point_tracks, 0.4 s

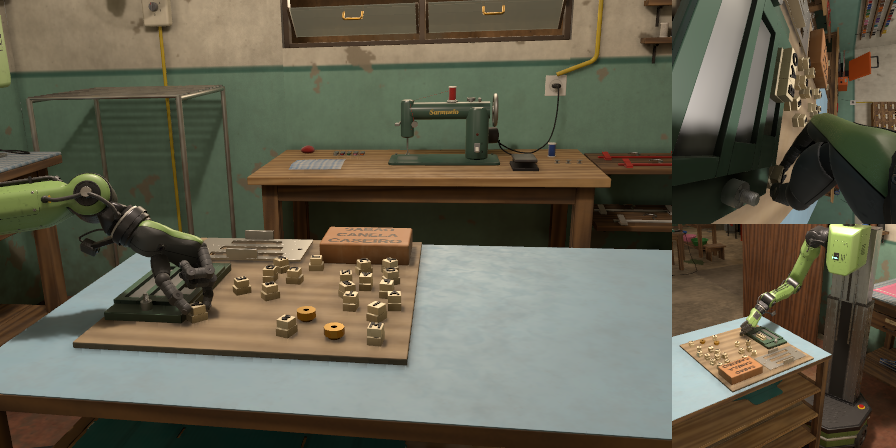R -210 119 966, 41 82 -40, 79 -11 60, 8, tips 15 30 124, 15 63 125, 6 43 73, -10 41 65. Base. Camera 407, -3 -96 -27
0: (169.5, 235.9, 1.014)
1: (185.9, 304.0, 0.957)
2: (203.1, 300.6, 0.974)
3: (0.015, 0.030, 0.124)
4: (0.015, 0.063, 0.125)
5: (0.006, 0.043, 0.073)
6: (-0.010, 0.041, 0.065)
base: (0.000, 0.000, 0.000)

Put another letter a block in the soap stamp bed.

0: (169.1, 227.9, 1.010)
1: (187.4, 295.5, 0.956)
2: (199.9, 293.2, 0.968)
3: (0.015, 0.034, 0.123)
4: (0.015, 0.061, 0.125)
5: (0.006, 0.043, 0.071)
6: (-0.010, 0.041, 0.063)
